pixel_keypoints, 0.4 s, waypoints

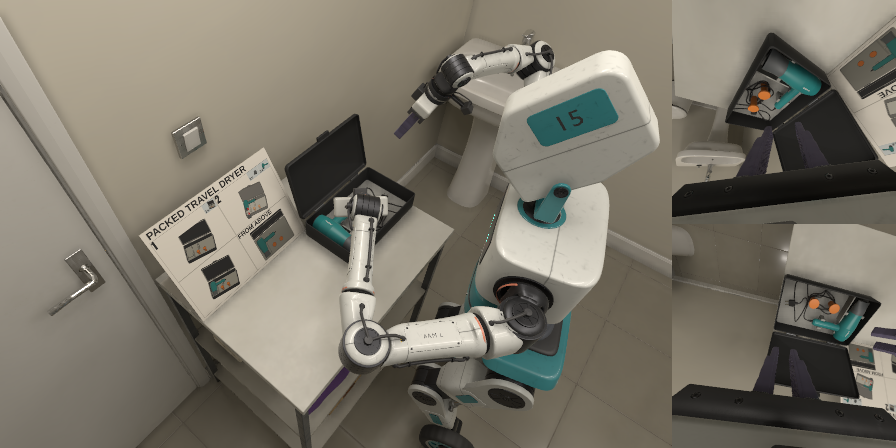R 190 -270 1253, -38 37 85, -56 64 -53, 20. L 52 -56 1208, -5 -9 99, -100 3 -5, 42. Base. Camera 1106, 2 -63 -78

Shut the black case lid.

R587322499568354499561365499 L505496451485493452508487458 B500500500
